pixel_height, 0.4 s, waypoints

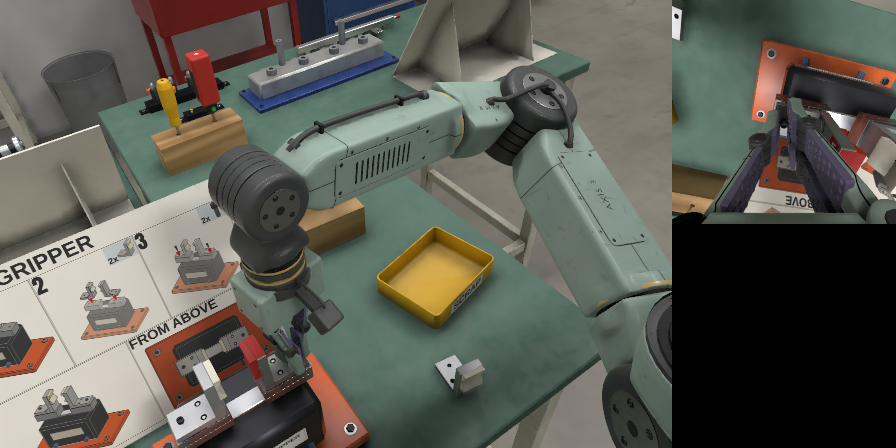R -92 526 358, 0 100 0, -70 0 -71, 7. Base. Camera 697, -5 67 74, 100 8 0

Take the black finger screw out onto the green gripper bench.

R296346171500409500494 B500500500
